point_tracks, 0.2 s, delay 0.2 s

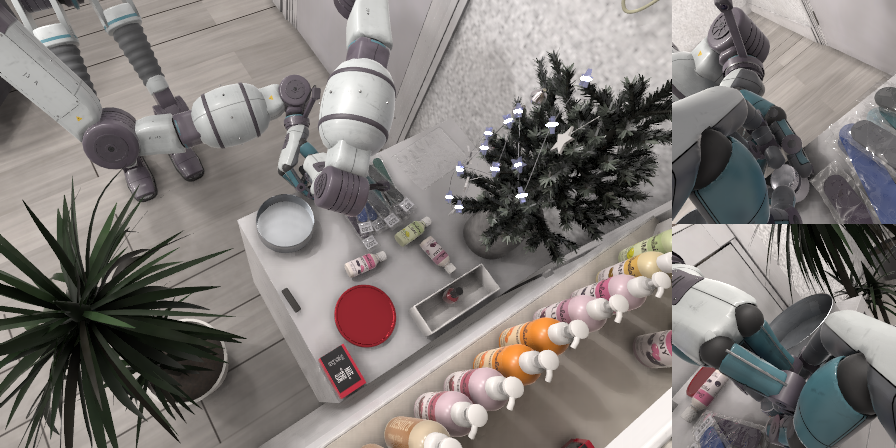R -40 -84 1034, 62 77 17, -69 64 -33, 8, tips 22 38 153, 24 77 154, 9 56 79. L -39 -81 1023, -11 39 91, 38 87 -33, 10, tips 25 -37 133, 27 -79 135, 9 -55 79. Camera 932, 11 -39 -91
0: (288.2, 150.8, 1.013)
1: (323.0, 185.7, 1.038)
2: (315.1, 192.5, 1.029)
3: (0.022, 0.038, 0.153)
4: (0.024, 0.077, 0.154)
5: (0.009, 0.056, 0.079)
10: (323.4, 165.0, 0.914)
11: (321.3, 195.3, 1.018)
12: (317.0, 185.3, 1.028)
13: (0.025, -0.037, 0.133)
14: (0.027, -0.079, 0.135)
15: (0.009, -0.055, 0.079)

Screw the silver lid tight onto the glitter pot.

0: (288.2, 151.0, 1.014)
1: (321.9, 186.8, 1.038)
2: (316.2, 191.7, 1.031)
3: (0.024, 0.067, 0.142)
4: (0.028, 0.049, 0.143)
10: (323.4, 165.1, 0.914)
11: (321.6, 196.1, 1.018)
12: (316.7, 184.8, 1.029)
13: (0.025, -0.034, 0.133)
14: (0.027, -0.081, 0.135)
